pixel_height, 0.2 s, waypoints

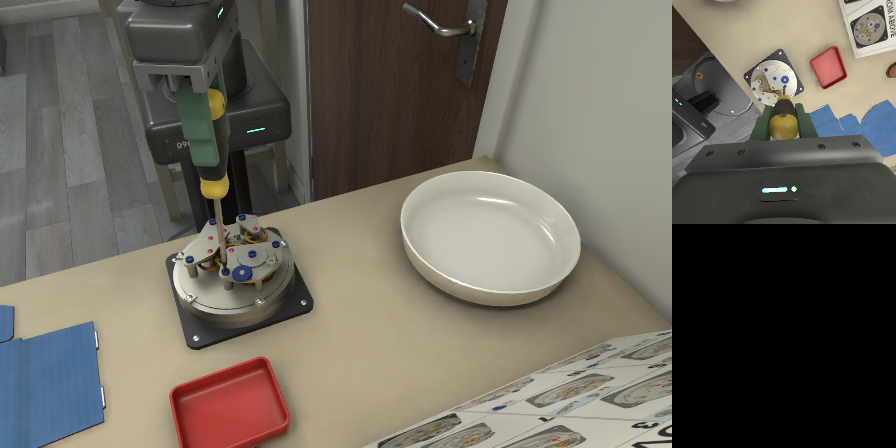R -105 252 373, 0 100 0, -7 0 -100, 32. Camera 485, 0 69 73, 100 -1 0

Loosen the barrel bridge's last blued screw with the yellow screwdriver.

R209136230500451500469
